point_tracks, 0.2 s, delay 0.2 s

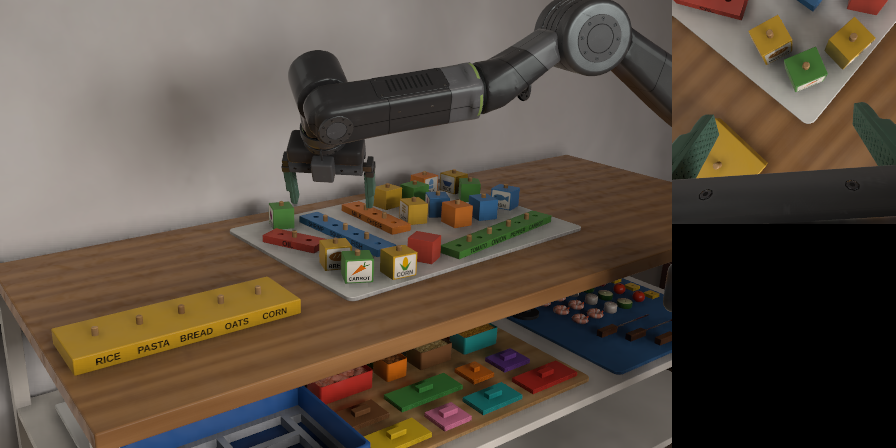R -7 -43 1218, 8 66 75, 99 6 -16, 110. Base. Camera 541, 1 -94 -33
0: (324.4, 139.9, 1.128)
1: (291.0, 193.4, 1.228)
2: (371.5, 198.1, 1.208)
base: (0.000, 0.000, 0.000)

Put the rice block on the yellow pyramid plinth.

0: (324.7, 137.0, 1.134)
1: (293.2, 190.2, 1.236)
2: (372.9, 195.1, 1.212)
